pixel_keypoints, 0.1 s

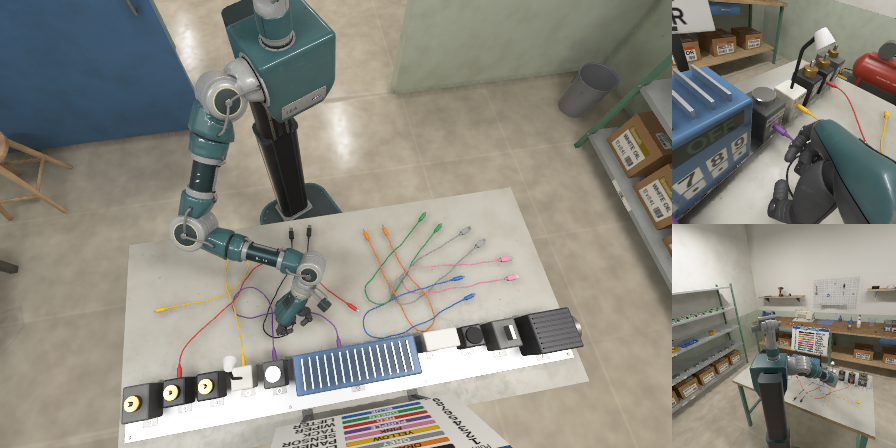R -110 302 1024, 19 68 71, -87 45 -20, 13, tips 17 28 106, 17 66 108, 7 44 74, -10 41 65, -21 40 59. Base. Camera 1142, 1 -39 -92

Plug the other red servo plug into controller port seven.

R465609510483635511477643511t500500500i500500500m500500501r500500501l501500500 B500500500
